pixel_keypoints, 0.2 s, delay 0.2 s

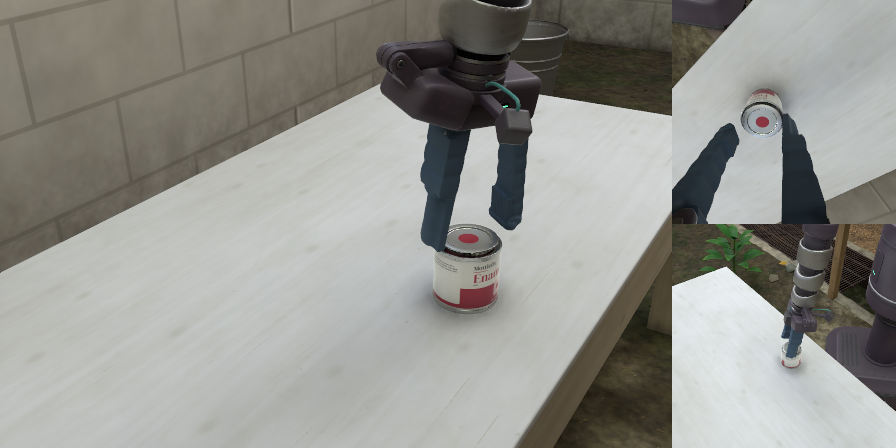R 111 10 817, -9 82 56, -89 18 -41, 79. Camera 480, -3 -88 -47

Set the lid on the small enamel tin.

R625348497
